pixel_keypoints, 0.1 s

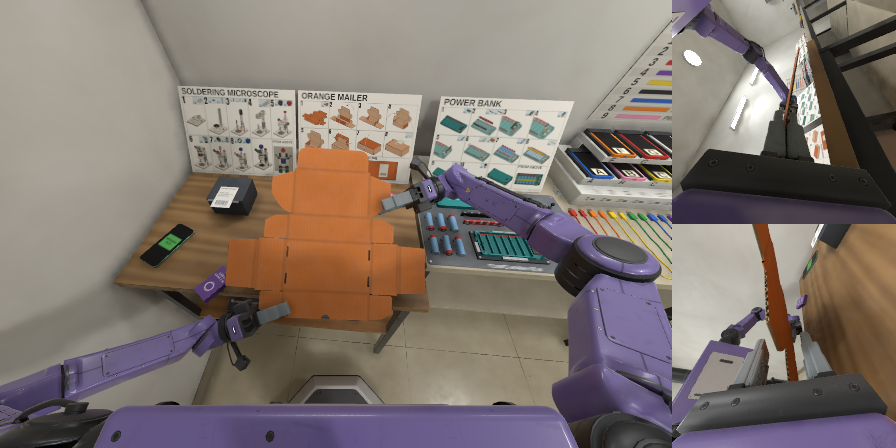R 125 -45 614, -94 32 -10, -7 13 99, 46. L -123 203 572, 94 -33 -2, 4 4 100, 6. Base. Head 0 52. Camera 1436, 0 -62 -78

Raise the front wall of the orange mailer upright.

R574459493535477493529483494 L402647500450622493447625506 B500500500 E500500
